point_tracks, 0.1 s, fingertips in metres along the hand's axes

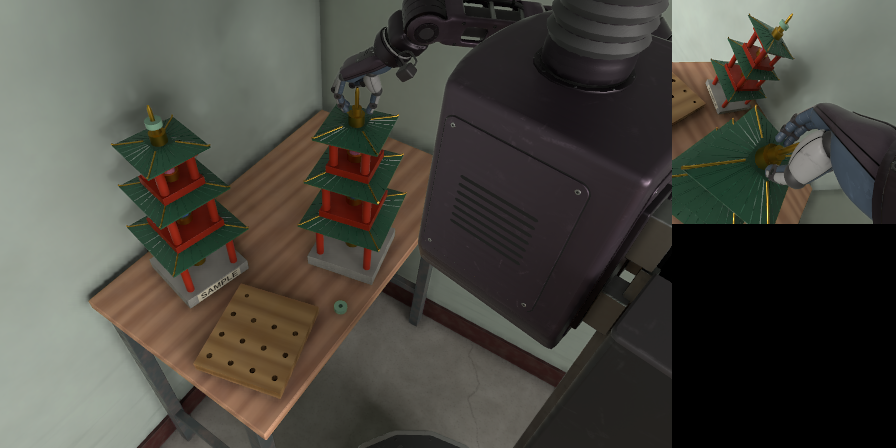R 38 -208 903, 2 62 78, -96 -21 19, 30, tips 12 18 104, 20 60 105, 5 62 105, -8 35 48, -18 35 44. Base. Camera 1703, 0 -68 -74
0: (357.5, 44.9, 0.809)
1: (370.5, 107.9, 0.898)
2: (343.1, 103.3, 0.908)
3 thumb: (0.012, 0.018, 0.104)
4 index: (0.020, 0.060, 0.105)
5 middle: (0.005, 0.062, 0.105)
6 ring: (-0.008, 0.035, 0.048)
7 little: (-0.018, 0.035, 0.044)
base: (0.000, 0.000, 0.000)

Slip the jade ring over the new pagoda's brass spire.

0: (357.4, 30.2, 0.791)
1: (372.3, 96.3, 0.879)
2: (341.1, 91.1, 0.890)
3 thumb: (0.013, 0.015, 0.104)
4 index: (0.020, 0.063, 0.105)
5 middle: (0.005, 0.063, 0.105)
6 ring: (-0.008, 0.035, 0.051)
7 little: (-0.018, 0.034, 0.049)
